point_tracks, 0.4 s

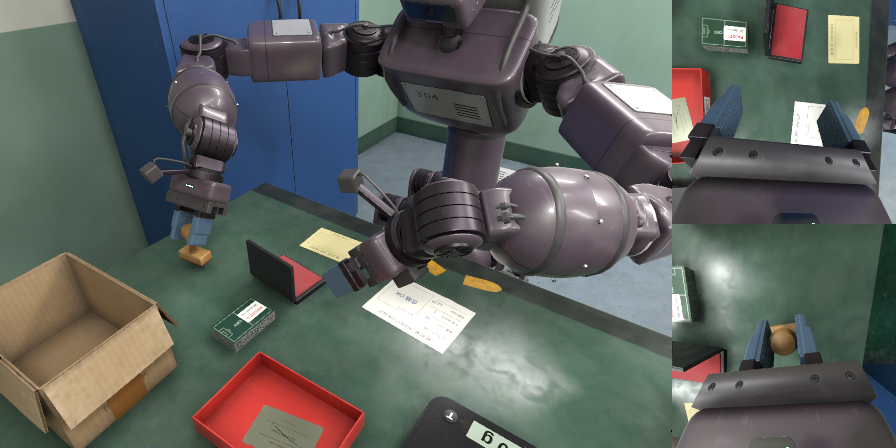R -259 21 779, -25 97 4, -89 -25 39, 29. L 35 57 617, -50 36 79, 68 -39 62, 94. Camera 512, -2 -83 -56
0: (204.3, 168.7, 0.774)
1: (198.5, 238.5, 0.770)
2: (177.7, 231.4, 0.789)
10: (415.6, 234.3, 0.522)
11: (385.2, 246.2, 0.652)
12: (332.1, 283.1, 0.581)

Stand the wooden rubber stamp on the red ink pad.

0: (248.4, 153.8, 0.759)
1: (238.6, 224.2, 0.756)
2: (219.6, 216.9, 0.777)
10: (416.0, 233.7, 0.522)
11: (385.3, 245.8, 0.651)
12: (332.2, 282.4, 0.581)
